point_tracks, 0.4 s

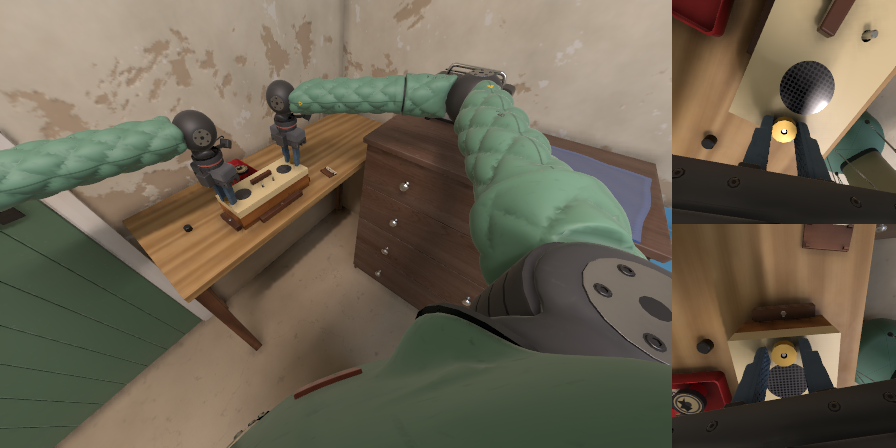R -157 -229 804, 0 65 76, 86 39 -34, 33. L -323 -77 671, 0 65 76, 91 31 -27, 25. Base. Head -28 49. Camera 552, 0 -65 -76
0: (285.8, 126.6, 0.713)
1: (285.5, 157.1, 0.813)
2: (297.2, 161.5, 0.795)
10: (210.4, 163.1, 0.581)
11: (233.0, 199.5, 0.665)
12: (221.3, 195.4, 0.677)
base: (0.000, 0.000, 0.000)
head: (-0.497, 0.848)

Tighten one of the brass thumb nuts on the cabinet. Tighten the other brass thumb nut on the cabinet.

0: (286.2, 126.4, 0.714)
1: (284.1, 159.5, 0.803)
2: (299.0, 158.8, 0.806)
10: (210.4, 162.9, 0.580)
11: (229.8, 198.2, 0.668)
12: (224.6, 196.3, 0.674)
